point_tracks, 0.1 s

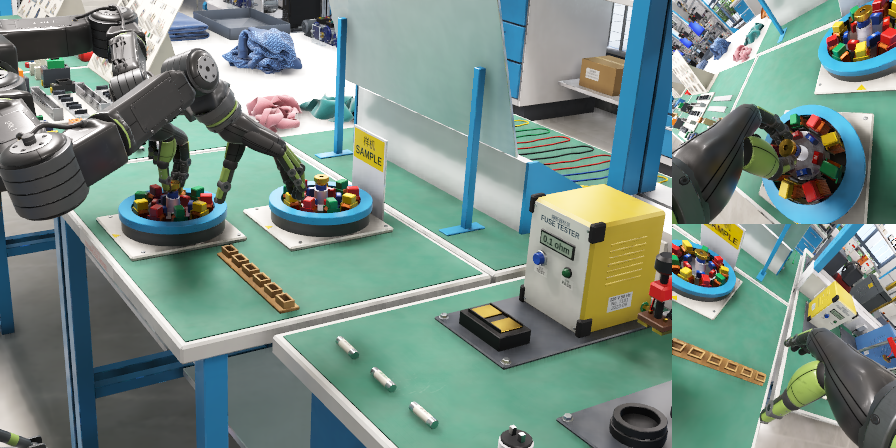R -121 -49 1538, -3 92 39, 93 -11 35, 96, tips 15 -12 123, 21 106 124, 4 106 125, -13 107 122, -28 104 102. L -302 -77 1839, -4 92 38, -32 35 -88, 21, tips 15 -29 125, 24 -65 126, 6 -65 125, -10 -40 63, -21 -39 57. Base. Camera 733, 3 -92 -38
0: (256.6, 116.4, 1.492)
1: (219.9, 195.4, 1.518)
2: (292.1, 187.6, 1.558)
3: (0.015, -0.012, 0.123)
4: (0.021, 0.106, 0.124)
5: (0.004, 0.106, 0.125)
6: (-0.013, 0.107, 0.122)
7: (-0.028, 0.104, 0.102)
10: (169.5, 118.5, 1.793)
11: (165.7, 184.8, 1.821)
12: (176.0, 177.9, 1.857)
13: (0.015, -0.029, 0.125)
14: (0.024, -0.065, 0.126)
15: (0.006, -0.065, 0.125)
16: (-0.010, -0.040, 0.063)
17: (-0.021, -0.039, 0.057)
base: (0.000, 0.000, 0.000)

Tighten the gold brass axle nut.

0: (256.2, 116.0, 1.492)
1: (219.6, 195.0, 1.518)
2: (291.8, 187.2, 1.559)
10: (169.7, 117.9, 1.793)
11: (165.9, 182.4, 1.830)
12: (176.2, 178.9, 1.849)
13: (0.016, -0.044, 0.120)
14: (0.022, -0.056, 0.123)
15: (0.006, -0.058, 0.122)
16: (-0.010, -0.040, 0.060)
17: (-0.021, -0.040, 0.055)
